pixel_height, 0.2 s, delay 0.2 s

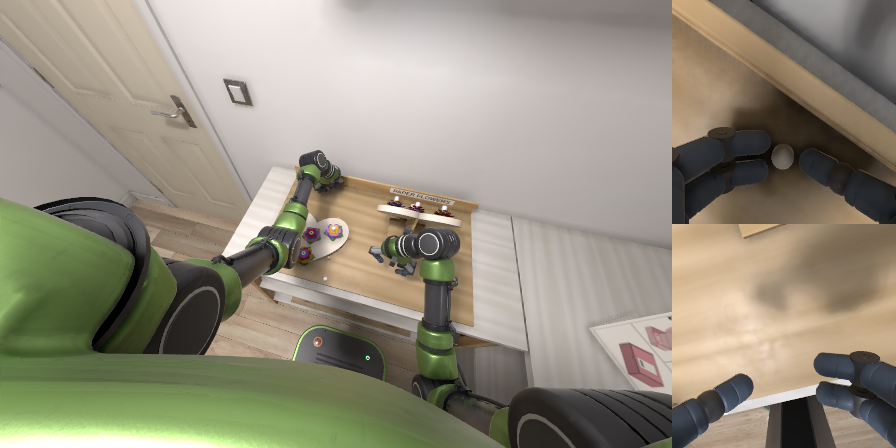R 171 700 261, 0 100 0, 90 0 -44, 42, tips 0 -30 130, 12 29 131, -12 29 131. L -39 796 659, -12 97 22, 97 6 25, 20, tips 0 19 130, 12 -18 131, -12 -18 131. Base. Camera 811, 0 86 51, 100 0 0

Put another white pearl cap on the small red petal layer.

R388264111500500500499t500500500i500500500m500500500 L326188010500500500499t500500500i500500500m500500499 B500500500
